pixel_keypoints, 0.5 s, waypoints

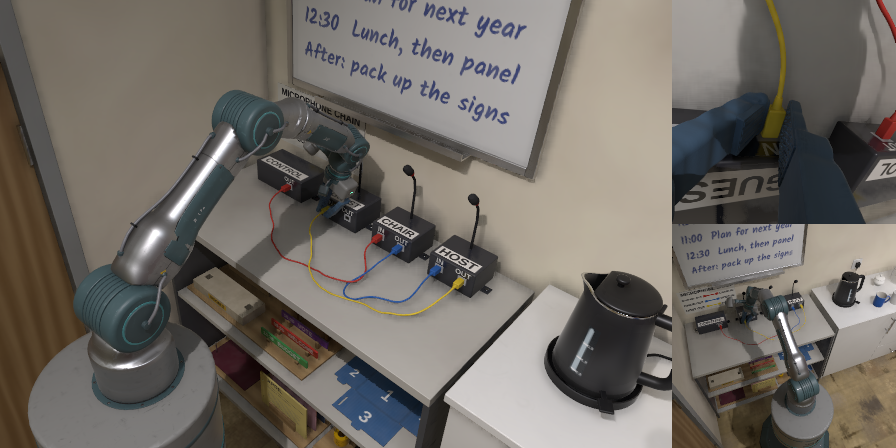R -36 -45 1554, -29 62 73, -66 -68 32, 15. Base. Camera 1663, 3 -82 -57

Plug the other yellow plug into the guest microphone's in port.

R498433499492485497480467501 B500499500
